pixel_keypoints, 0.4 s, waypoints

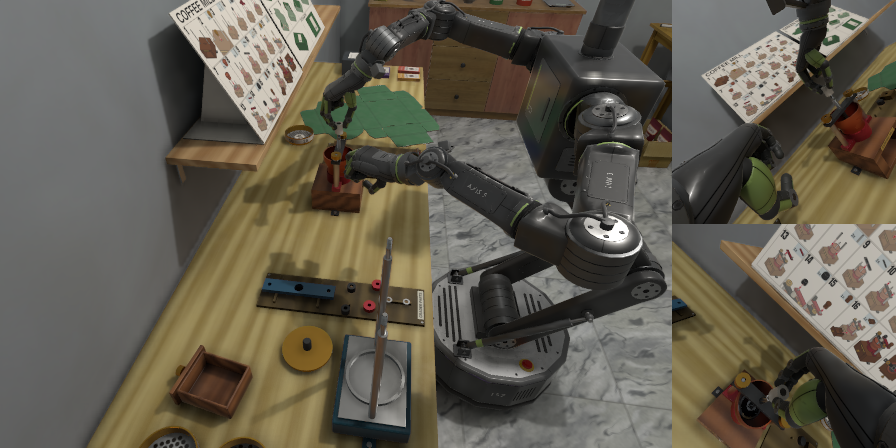R 8 -266 1082, 1 76 65, -100 1 0, 12, tips 15 32 124, 23 59 125, 5 60 125, -10 43 56, -22 42 51. L 48 -99 933, -40 45 80, 70 72 -6, 12, tips 17 -27 106, 18 -66 108, 6 -44 74, -10 -40 66, -22 -39 60. Base. Camera 760, 0 -75 -66

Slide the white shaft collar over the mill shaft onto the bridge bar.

R502288506506353506498354506t501516495i498491497m500493497r500500500l500500500 L545387500526444500514425500i500500500m500500500r500500500l500500500 B500500500
